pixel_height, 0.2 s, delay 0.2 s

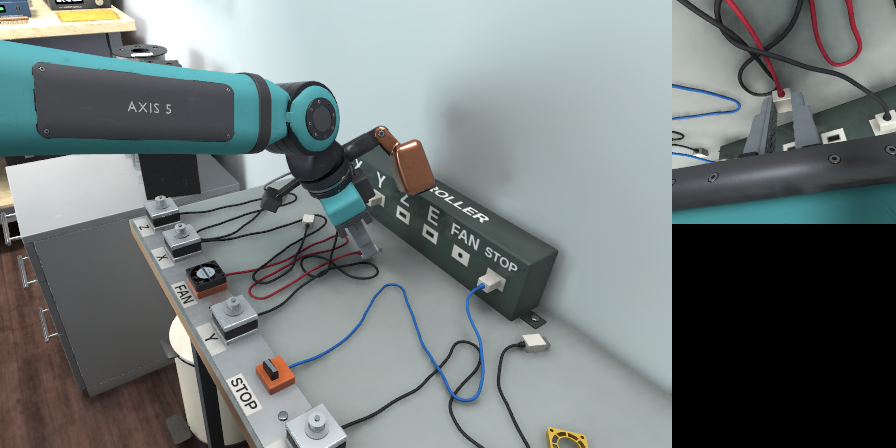R 62 404 571, 45 88 12, -27 0 96, 17. Camera 439, 3 55 84, 100 -5 0

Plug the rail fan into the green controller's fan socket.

R410247062500475500483
